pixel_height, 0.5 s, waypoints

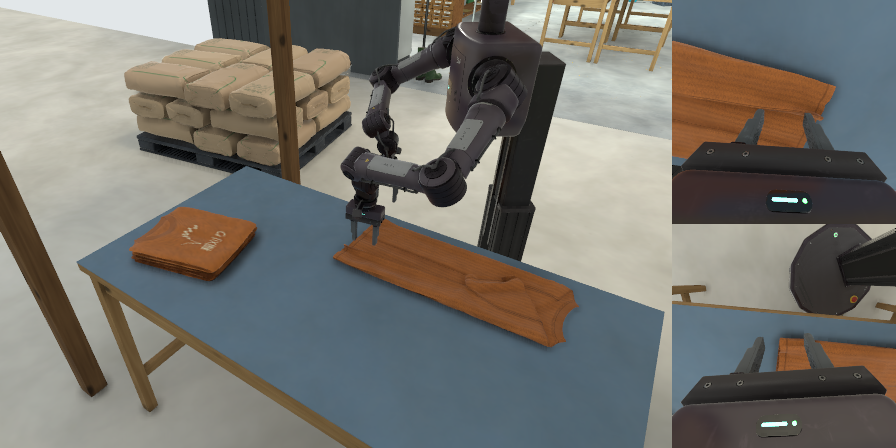R 166 873 1431, 1 100 0, 91 0 -41, 56. L 79 871 1180, 0 100 0, -91 0 41, 56. Base. Camera 962, -1 57 82, 100 1 0

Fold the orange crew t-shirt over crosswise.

R385212057500520500500 L346245058500521501500
